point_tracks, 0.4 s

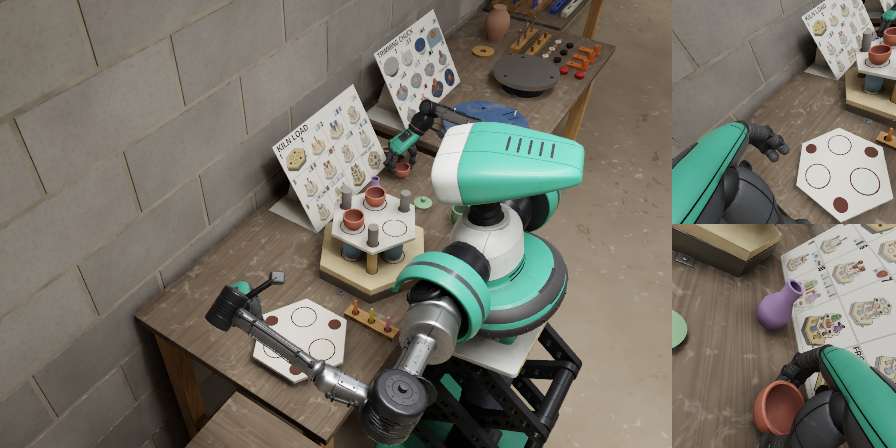R 219 -185 2076, 2 73 68, -90 31 -31, 51, tips 15 13 124, 24 78 125, 6 79 125, -10 40 64, -21 39 58. L -160 191 1299, 32 59 74, 43 60 -67, 72, tips 15 -3 124, 24 -90 125, 6 -90 125, -10 -40 66, -21 -39 60. Base. Camera 1322, -1 -73 -68
0: (402.4, 138.2, 1.994)
1: (409.4, 164.7, 2.087)
2: (391.1, 170.6, 2.065)
3: (0.015, 0.013, 0.124)
4: (0.024, 0.078, 0.125)
5: (0.006, 0.079, 0.125)
6: (-0.010, 0.040, 0.064)
7: (-0.021, 0.039, 0.058)
10: (232.9, 284.7, 1.210)
11: (266.3, 330.0, 1.268)
12: (251.0, 299.3, 1.330)
13: (0.015, -0.003, 0.124)
14: (0.024, -0.090, 0.125)
15: (0.006, -0.090, 0.125)
16: (-0.010, -0.040, 0.066)
17: (-0.021, -0.039, 0.060)
base: (0.000, 0.000, 0.000)

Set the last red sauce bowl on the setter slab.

0: (402.3, 136.9, 1.989)
1: (407.4, 164.2, 2.079)
2: (393.1, 168.7, 2.062)
3: (0.016, 0.028, 0.122)
4: (0.023, 0.069, 0.124)
5: (0.006, 0.070, 0.123)
6: (-0.010, 0.040, 0.060)
7: (-0.020, 0.039, 0.055)
10: (232.9, 284.7, 1.210)
11: (266.3, 330.1, 1.268)
12: (251.0, 299.2, 1.330)
14: (0.024, -0.089, 0.125)
15: (0.006, -0.089, 0.125)
